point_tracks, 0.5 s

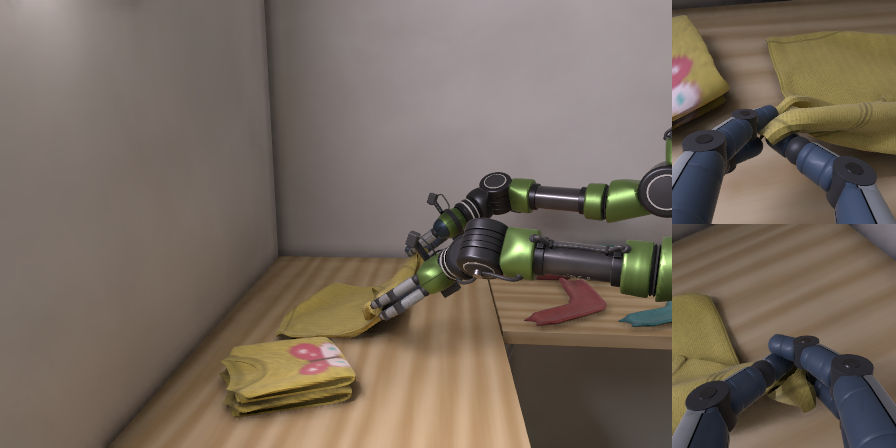R 182 65 1419, -66 56 49, 52 -12 85, 0, tips 0 0 144, 12 -2 145, -12 7 147. L 91 145 1080, -74 53 42, 39 -17 90, 0, tips 0 -5 142, 12 -13 151, -12 -23 144. Base. Camera 467, -3 -97 -23
0: (451.0, 222.0, 1.360)
1: (410.5, 251.4, 1.411)
2: (414.0, 250.0, 1.427)
3: (0.000, 0.000, 0.144)
4: (0.012, -0.002, 0.145)
5: (-0.012, 0.007, 0.147)
10: (439.8, 270.5, 1.029)
11: (387.3, 302.2, 1.089)
12: (383.8, 305.4, 1.071)
13: (0.000, -0.005, 0.142)
14: (0.012, -0.013, 0.151)
15: (-0.012, -0.023, 0.144)
base: (0.000, 0.000, 0.000)

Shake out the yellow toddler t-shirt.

0: (475.9, 237.3, 1.351)
1: (435.9, 267.6, 1.404)
2: (439.2, 265.7, 1.421)
3: (0.000, 0.026, 0.126)
4: (0.012, -0.022, 0.132)
5: (-0.012, -0.019, 0.134)
10: (474.0, 291.4, 1.022)
11: (420.2, 323.3, 1.082)
12: (417.2, 327.2, 1.063)
13: (0.000, -0.012, 0.138)
14: (0.012, 0.011, 0.140)
